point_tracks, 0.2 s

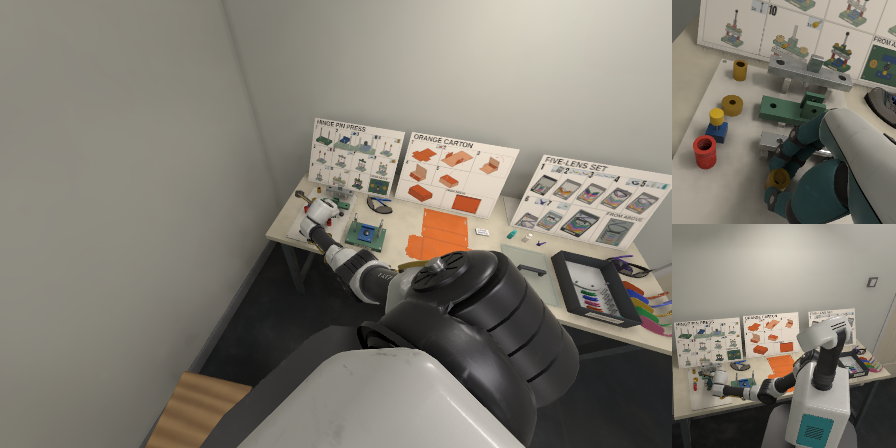R -64 -35 978, -29 44 85, 55 -65 52, 14, tips 15 31 124, 23 59 125, 6 60 125, -10 41 61, -21 40 55. Base. Head -41 51. Camera 763, 0 -63 -78
0: (327.5, 200.5, 0.876)
1: (318.0, 217.3, 0.969)
2: (322.5, 212.4, 0.987)
3: (0.015, 0.031, 0.124)
4: (0.023, 0.059, 0.125)
5: (0.006, 0.060, 0.125)
6: (-0.010, 0.041, 0.061)
7: (-0.021, 0.040, 0.055)
base: (0.000, 0.000, 0.000)
head: (-0.723, 0.888)

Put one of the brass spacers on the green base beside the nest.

0: (327.5, 200.5, 0.876)
1: (318.9, 216.3, 0.973)
2: (321.6, 213.4, 0.983)
3: (0.016, 0.039, 0.122)
4: (0.023, 0.056, 0.124)
5: (0.006, 0.056, 0.123)
6: (-0.010, 0.041, 0.058)
7: (-0.021, 0.040, 0.053)
